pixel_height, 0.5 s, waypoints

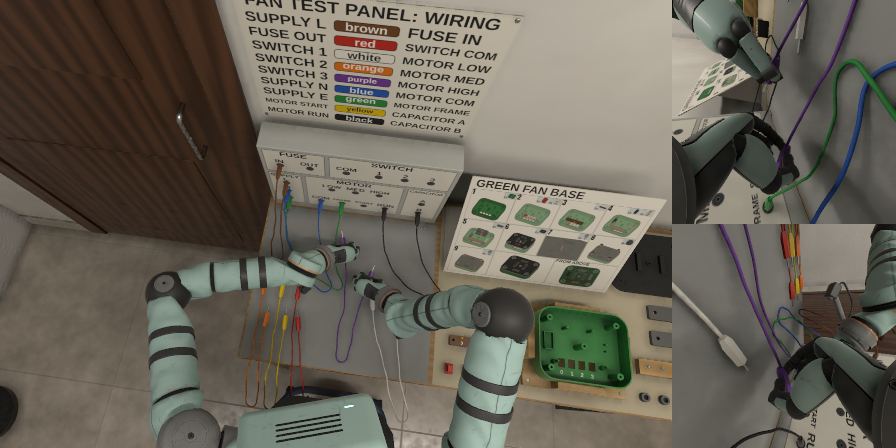R 83 1109 277, 17 77 62, -97 0 26, 0, tips 15 30 89, 15 48 91, 6 37 54. L 17 1110 363, 0 77 64, -100 0 -1, 0, tips 15 -30 90, 15 -49 91, 5 -38 52. Base. Camera 1146, 0 93 36, 100 0 0

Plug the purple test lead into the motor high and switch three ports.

R374270148500501500499t502516490i504484489m500500499 L343242147500499500499t502482488i504518488m500500501 B500500500
